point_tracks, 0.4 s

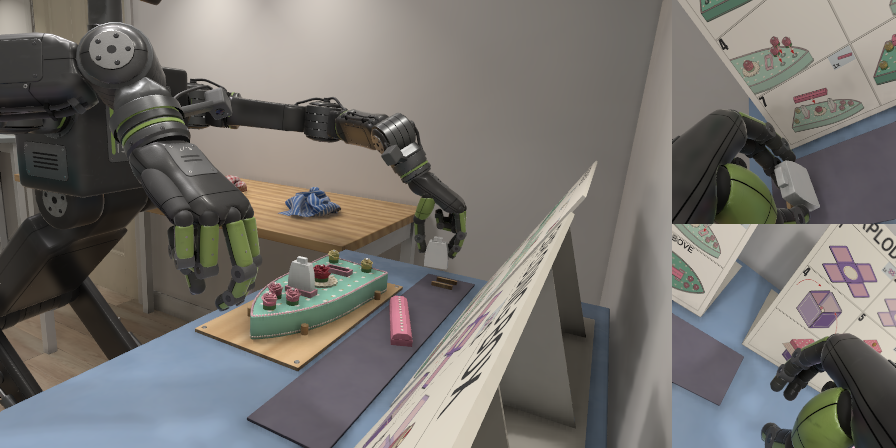R -117 60 447, -6 97 25, 83 19 -53, 29, tips 15 25 124, 24 69 126, 7 69 125, -10 40 66, -21 39 59. L 188 43 862, -6 97 24, -95 -13 28, 29, tips 15 -20 125, 23 -73 126, 7 -55 126, -10 -40 66, -21 -39 59. Base. Camera 1104, 6 -97 -24
0: (212.1, 160.2, 0.417)
1: (195.5, 279.7, 0.460)
2: (230.9, 292.9, 0.434)
3: (0.015, 0.025, 0.124)
4: (0.024, 0.069, 0.126)
5: (0.007, 0.069, 0.125)
6: (-0.010, 0.040, 0.066)
7: (-0.021, 0.039, 0.059)
10: (444.9, 182.1, 0.833)
11: (423.9, 244.7, 0.869)
12: (450.9, 248.5, 0.856)
13: (0.015, -0.020, 0.125)
14: (0.023, -0.073, 0.126)
15: (0.007, -0.055, 0.126)
16: (-0.010, -0.040, 0.066)
17: (-0.021, -0.039, 0.059)
base: (0.000, 0.000, 0.000)

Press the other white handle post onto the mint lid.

0: (211.8, 160.1, 0.417)
1: (195.4, 279.7, 0.460)
2: (230.6, 292.7, 0.434)
4: (0.024, 0.069, 0.125)
5: (0.006, 0.069, 0.125)
10: (405.6, 160.5, 0.809)
11: (391.6, 226.6, 0.842)
12: (406.4, 228.9, 0.833)
13: (0.016, -0.037, 0.121)
14: (0.023, -0.063, 0.124)
15: (0.006, -0.048, 0.122)
16: (-0.010, -0.040, 0.063)
17: (-0.021, -0.039, 0.057)
